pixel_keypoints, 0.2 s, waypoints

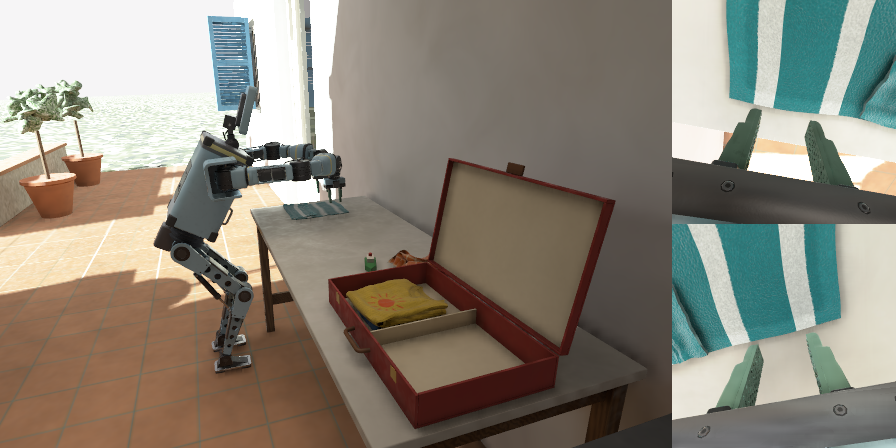R -3 -128 2319, 5 95 30, 95 -14 27, 44. L -78 -200 2541, 4 95 31, -96 13 -27, 44. Base. Camera 1480, -3 -95 -31

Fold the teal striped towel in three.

R498431501494464501505462501 L486419500482449501492448501 B500500500
